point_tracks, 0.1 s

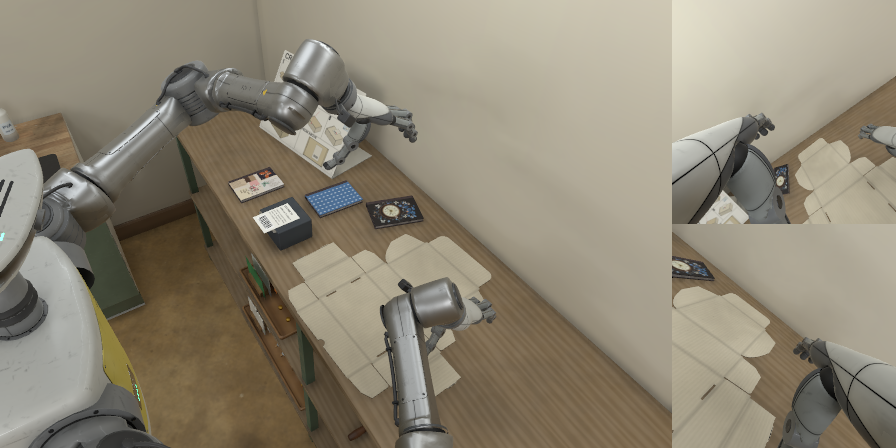R 247 244 1068, -7 74 67, 82 -34 47, 104, tips 6 -39 115, 25 142 112, 7 143 112, -12 143 108. L 68 -126 940, 0 71 70, -85 37 -37, 104, tips 6 39 115, 25 -142 112, 7 -143 112, -11 -143 108. Base. Camera 1056, -1 -71 -70
0: (461.5, 299.7, 0.988)
1: (427.5, 347.6, 1.040)
2: (467.6, 322.2, 1.097)
3: (0.006, -0.039, 0.115)
4: (0.025, 0.142, 0.112)
5: (0.007, 0.143, 0.112)
6: (-0.012, 0.143, 0.108)
10: (373.7, 102.3, 0.855)
11: (343.3, 168.2, 0.916)
12: (396.2, 147.4, 0.963)
13: (0.006, 0.039, 0.115)
14: (0.025, -0.142, 0.112)
15: (0.007, -0.143, 0.112)
16: (-0.011, -0.143, 0.108)
base: (0.000, 0.000, 0.000)

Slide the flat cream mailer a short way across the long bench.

0: (461.4, 300.0, 0.989)
1: (427.5, 347.8, 1.040)
2: (467.6, 322.4, 1.098)
3: (0.006, -0.038, 0.116)
4: (0.025, 0.139, 0.115)
5: (0.007, 0.140, 0.115)
6: (-0.012, 0.140, 0.111)
10: (372.7, 104.9, 0.862)
11: (342.5, 170.1, 0.923)
12: (395.1, 149.4, 0.970)
14: (0.025, -0.140, 0.115)
15: (0.007, -0.140, 0.115)
16: (-0.011, -0.140, 0.111)
